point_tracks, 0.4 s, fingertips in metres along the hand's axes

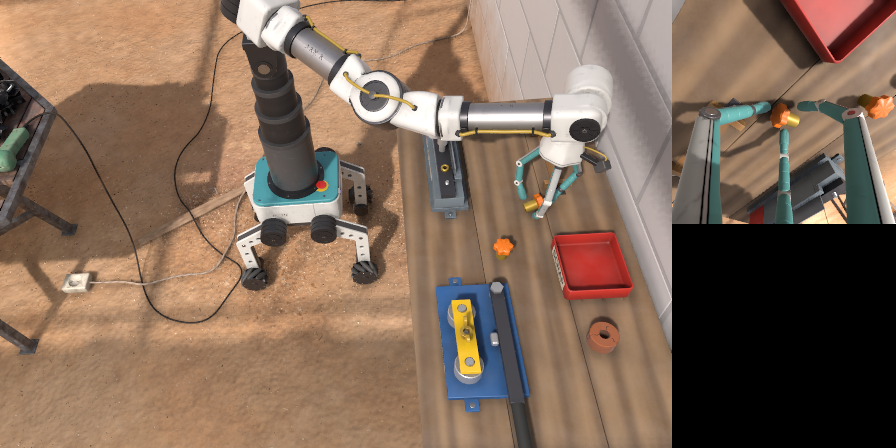R 425 -44 1223, -3 63 78, -96 19 -19, 47, tips 0 -30 199, 26 15 200, -26 15 200. Base. Camera 1865, -11 -59 -80
0: (554.2, 162.1, 1.130)
1: (549.9, 199.2, 1.230)
2: (521.4, 205.1, 1.217)
3 thumb: (0.000, -0.030, 0.199)
4 index: (0.026, 0.015, 0.200)
5 middle: (-0.026, 0.015, 0.200)
base: (0.000, 0.000, 0.000)

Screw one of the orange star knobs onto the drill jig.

0: (554.1, 162.5, 1.130)
1: (546.4, 200.3, 1.229)
2: (525.0, 204.7, 1.219)
3 thumb: (0.000, -0.021, 0.200)
4 index: (0.016, 0.010, 0.200)
5 middle: (-0.016, 0.010, 0.200)
